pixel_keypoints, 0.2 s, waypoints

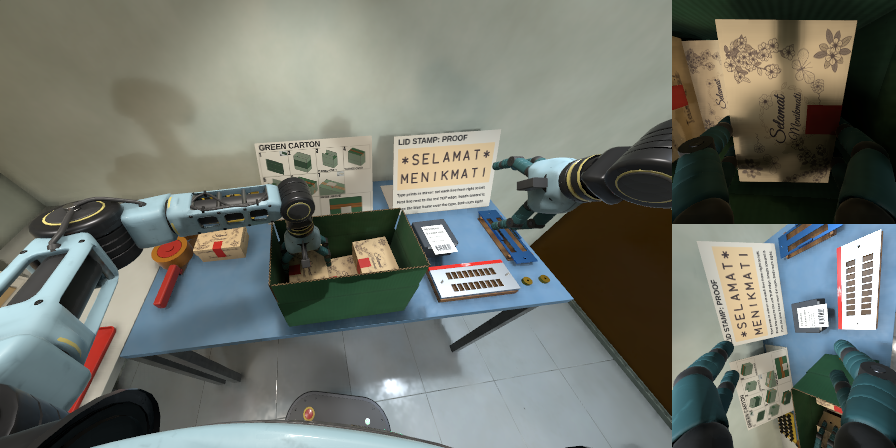R 340 -56 444, 3 2 100, -4 100 -2, 104, tips 18 -60 131, 19 60 131, -19 60 131, -19 -60 131. L -78 97 604, 0 65 76, -98 15 -12, 94, tips 18 55 133, 19 -55 133, -19 -55 133, -19 55 133. Base. Head 6 49. Camera 670, 0 -66 -75

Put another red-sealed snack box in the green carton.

R730438501670412501669501501i500500501m500500501r500500500 L466516517452561516489551513t500499500i500503500m500503500r500497500 B500499499 E501500
